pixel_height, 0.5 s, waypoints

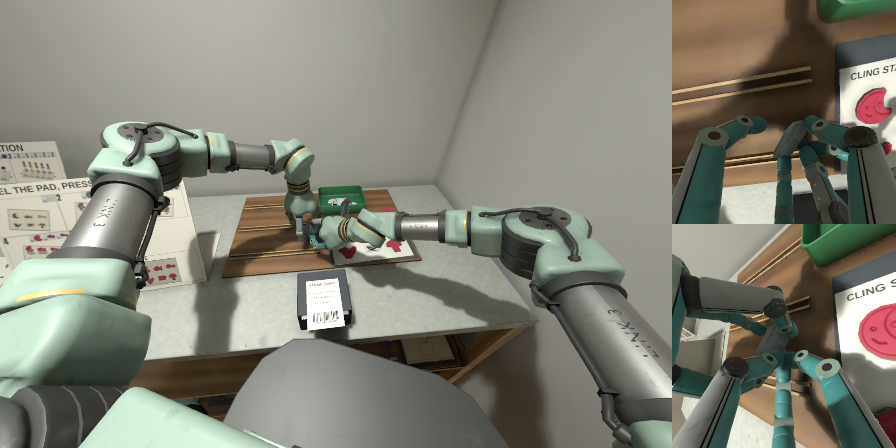R -66 487 484, -62 60 51, 51 80 -32, 0, tips 0 -8 145, 4 4 145, -6 3 145. L -99 486 508, 0 100 1, 89 0 45, 49, tips 0 34 147, 27 -16 147, -29 -16 147. Base. Camera 537, 0 67 74, 100 0 0

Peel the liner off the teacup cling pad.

R319237054499500500517t500515491i480487484m521489484 L302223070500500500470t500491497i492505497m510505496 B500500500
